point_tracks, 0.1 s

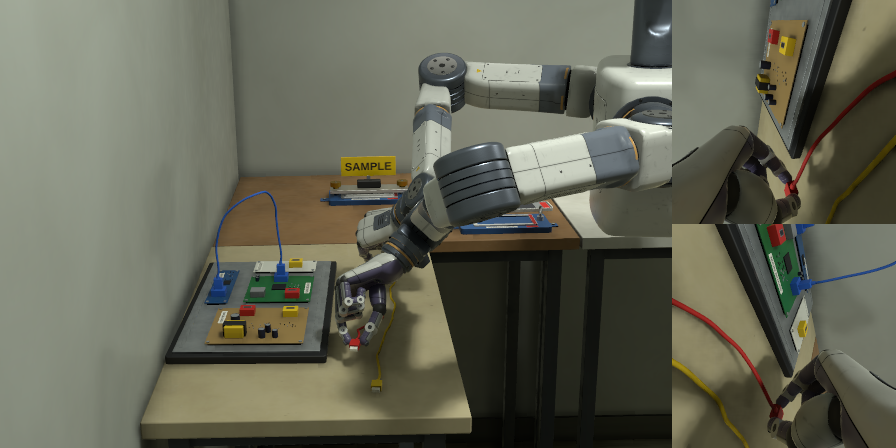R 85 69 1888, 10 54 83, -99 -1 13, 3, tips 15 34 125, 15 60 126, 6 44 63, -10 41 57, -22 41 52. L 32 181 1538, -10 93 -36, 98 4 -18, 4, tips 15 -33 124, 16 -60 125, 6 -45 65, -10 -41 59, -21 -41 53. Base. Camera 678, -3 -95 -30
0: (373.9, 225.2, 1.788)
1: (384.0, 258.3, 1.886)
2: (372.3, 258.1, 1.889)
3: (0.015, 0.034, 0.125)
4: (0.015, 0.060, 0.126)
5: (0.006, 0.044, 0.063)
6: (-0.010, 0.041, 0.057)
7: (-0.022, 0.041, 0.052)
10: (361.7, 265.3, 1.581)
11: (362.3, 336.5, 1.536)
12: (347.4, 335.6, 1.540)
13: (0.015, -0.033, 0.124)
14: (0.016, -0.060, 0.125)
15: (0.006, -0.045, 0.065)
16: (-0.010, -0.041, 0.059)
17: (-0.021, -0.041, 0.053)
base: (0.000, 0.000, 0.000)

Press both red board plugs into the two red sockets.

0: (366.8, 206.8, 1.781)
1: (375.9, 248.5, 1.869)
2: (365.6, 248.4, 1.871)
3: (0.016, 0.042, 0.122)
4: (0.017, 0.051, 0.123)
5: (0.006, 0.045, 0.064)
6: (-0.011, 0.043, 0.057)
7: (-0.022, 0.041, 0.053)
10: (350.0, 245.3, 1.569)
11: (350.1, 318.8, 1.541)
12: (337.8, 318.0, 1.544)
13: (0.016, -0.040, 0.122)
14: (0.017, -0.055, 0.124)
16: (-0.010, -0.041, 0.058)
